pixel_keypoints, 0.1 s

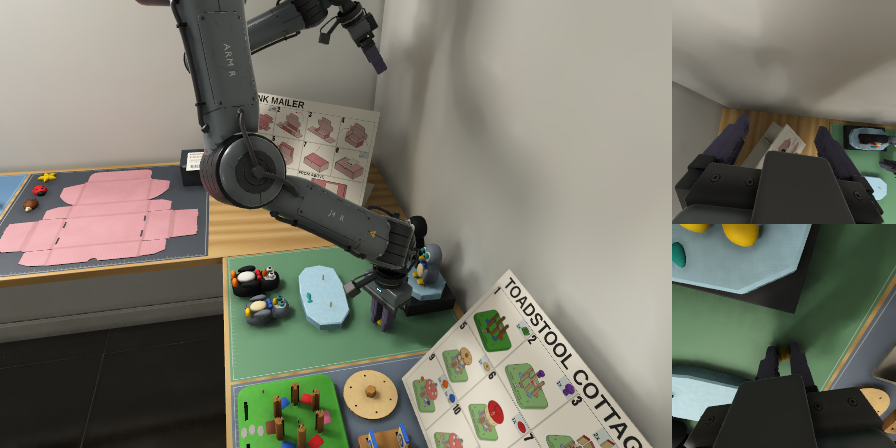R 100 209 946, -5 81 59, 63 48 -61, 20. L 108 -436 1172, 52 64 57, 15 59 -79, 94. Base. Camera 1514, 5 -81 -59

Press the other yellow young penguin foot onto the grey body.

R552575493537627496553647491 L517197500
